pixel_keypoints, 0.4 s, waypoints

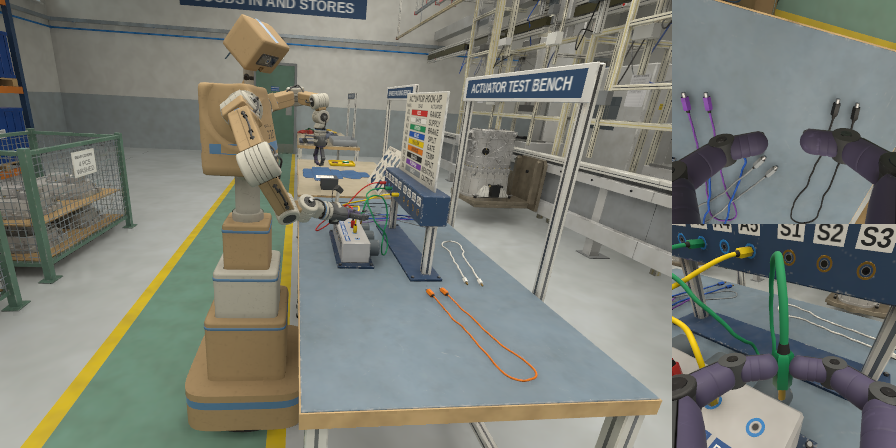R 96 -31 1270, 81 7 58, 54 27 -80, 7, tips 0 -12 129, 0 11 130. L -85 -289 1836, -5 95 31, -38 -31 87, 22, tips 0 19 130, 0 -19 131. Base. Camera 550, 5 -95 -32

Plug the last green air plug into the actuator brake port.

R494504538522502528525504534t500510494i500483490 L483376500481411500483413500t500500500i500499500 B500500500
